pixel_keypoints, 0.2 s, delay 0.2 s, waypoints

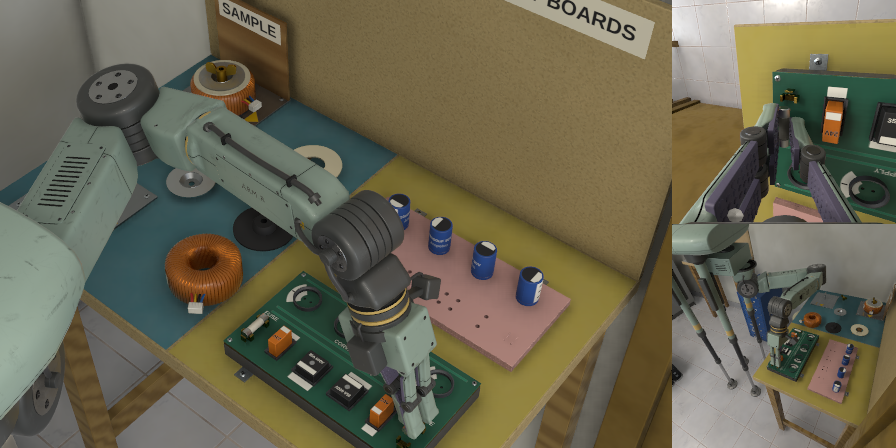R 85 209 1116, 26 81 53, -73 -20 66, 9. Base. Camera 1008, 0 -70 -71

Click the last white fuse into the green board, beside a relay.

R547665499578790501564781496 B500500500
